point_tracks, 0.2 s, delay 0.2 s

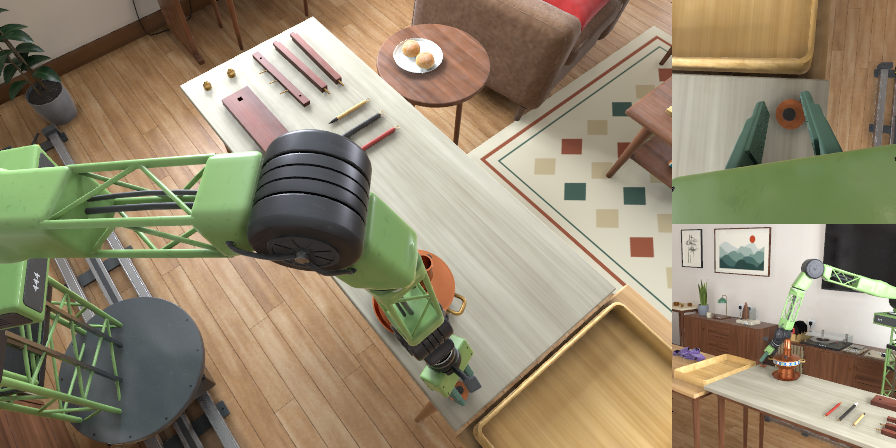R 282 361 1001, 50 68 53, -59 72 -36, 42. Camera 1109, -3 -47 -88
0: (444.9, 361.6, 0.937)
1: (472.7, 378.6, 1.012)
2: (458.7, 403.0, 0.990)

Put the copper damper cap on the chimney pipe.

0: (441.6, 363.2, 0.952)
1: (469.3, 379.7, 1.027)
2: (455.5, 403.8, 1.005)
